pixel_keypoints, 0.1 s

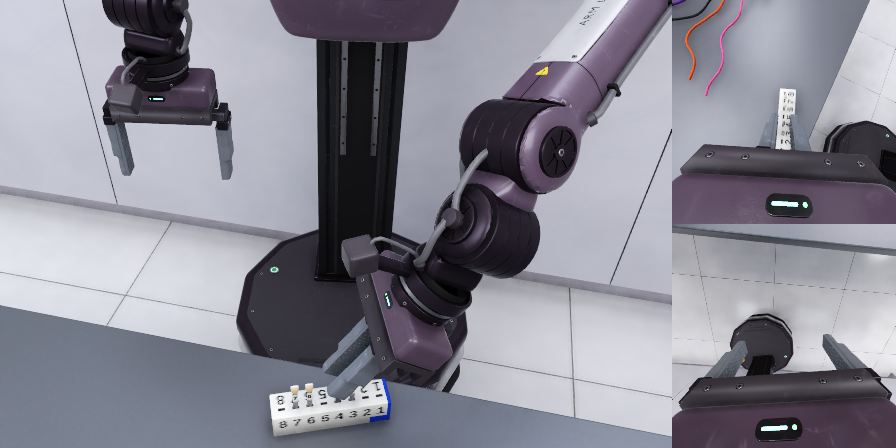R -192 -71 813, -1 75 66, -100 -4 4, 110. L 4 146 651, -57 67 47, -16 -66 74, 16. Camera 1396, 1 -75 -66

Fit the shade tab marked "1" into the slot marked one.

R324279500394414500288408500 L581609502502711492505737511
